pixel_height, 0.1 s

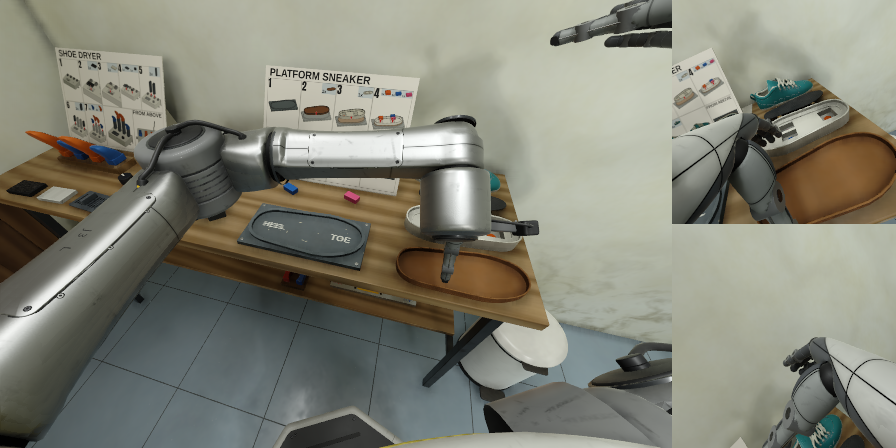R 345 68 432, -42 30 86, 89 -4 45, 104, tips 9 -10 133, 25 112 135, 7 113 135, -11 113 131. L 218 406 320, 22 97 -4, -17 0 -98, 104, tips 8 20 128, 25 -122 129, 6 -122 130, -11 -123 126. Base. Camera 486, 0 73 69, 100 0 0

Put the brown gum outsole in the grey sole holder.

R594023417 L462252073501499503500t500500500i500500501m500501500r500500500 B500500500
